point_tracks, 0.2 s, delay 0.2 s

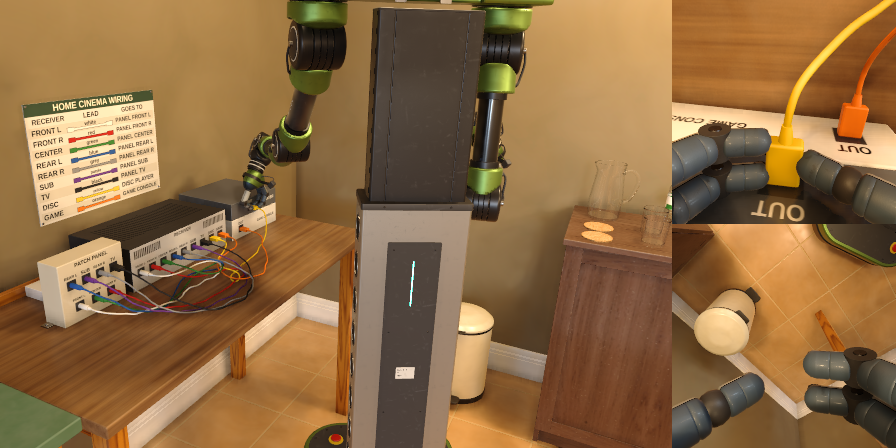R 473 -114 1826, -13 89 44, -85 12 -51, 23, tips 0 -20 129, 12 20 131, -12 19 130. L -295 -53 2032, -6 89 45, -50 36 -79, 14, tips 0 16 127, 12 -16 130, -12 -15 130. Base. Camera 726, 3 -94 -33
0: (490.8, 152.5, 1.774)
1: (486.3, 187.1, 1.837)
2: (476.8, 188.3, 1.815)
3: (0.000, -0.020, 0.129)
4: (0.012, 0.020, 0.131)
5: (-0.012, 0.019, 0.130)
10: (252.8, 177.4, 1.979)
11: (249.9, 210.0, 2.019)
12: (255.8, 206.7, 2.046)
13: (0.000, 0.016, 0.127)
14: (0.012, -0.016, 0.130)
15: (-0.012, -0.015, 0.130)
base: (0.000, 0.000, 0.000)

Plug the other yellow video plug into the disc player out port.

0: (489.7, 152.3, 1.775)
1: (485.4, 186.8, 1.838)
2: (475.9, 188.1, 1.817)
10: (252.7, 177.3, 1.979)
11: (251.1, 209.2, 2.025)
12: (254.5, 207.3, 2.041)
13: (0.000, -0.001, 0.116)
14: (0.012, -0.002, 0.122)
15: (-0.012, -0.001, 0.122)
base: (0.000, 0.000, 0.001)
